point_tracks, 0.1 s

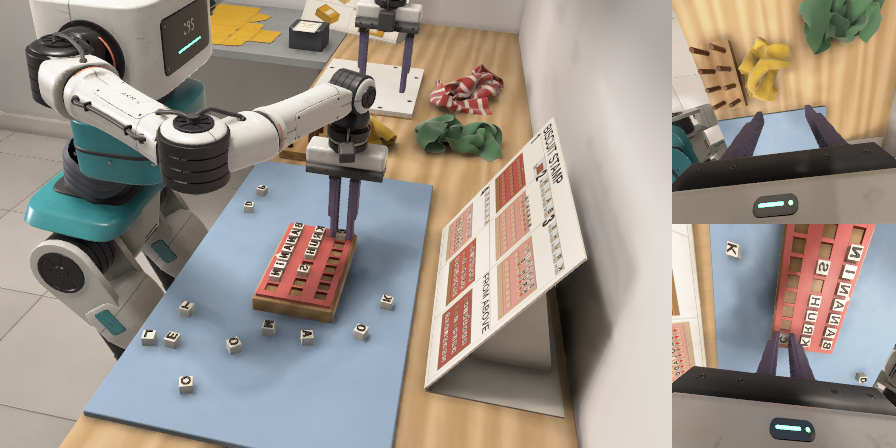R 11 11 1090, -5 84 54, -98 -15 14, 17. L 99 -301 1310, -5 83 55, 98 16 -15, 77. Base. Camera 664, 5 -84 -55
0: (345.1, 169.4, 1.024)
1: (351.2, 230.6, 1.087)
2: (330.9, 227.4, 1.092)
10: (386.9, 25.9, 1.244)
11: (403.8, 85.3, 1.303)
12: (359.3, 79.8, 1.317)
base: (0.000, 0.000, 0.000)

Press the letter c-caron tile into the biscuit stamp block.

0: (344.9, 172.8, 1.028)
1: (346.3, 232.9, 1.092)
2: (335.3, 231.1, 1.095)
10: (386.8, 25.7, 1.244)
11: (403.7, 85.1, 1.303)
12: (359.2, 79.6, 1.317)
